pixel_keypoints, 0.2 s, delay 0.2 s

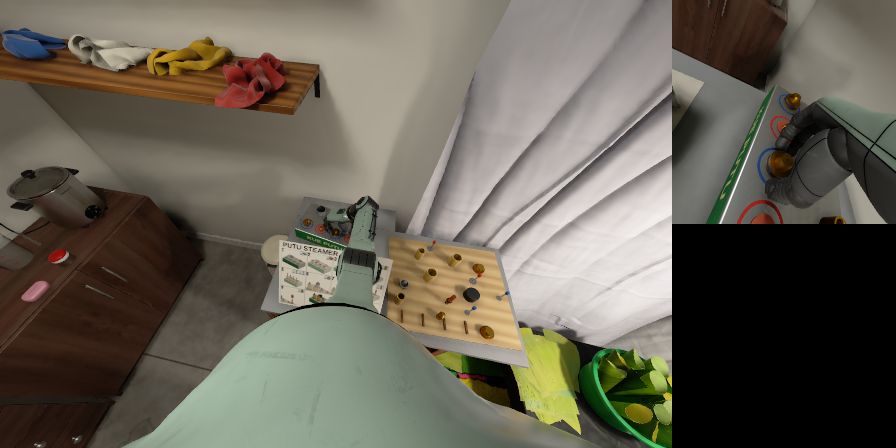R -1 34 1085, -2 59 80, -86 -42 28, 45, tips 20 24 149, 31 88 150, 8 88 150, -13 49 80. Base. Camera 1767, 2 -60 -80

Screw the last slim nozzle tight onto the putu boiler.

R499486500504513502494506499t500505500i500493500m500493500r500500500
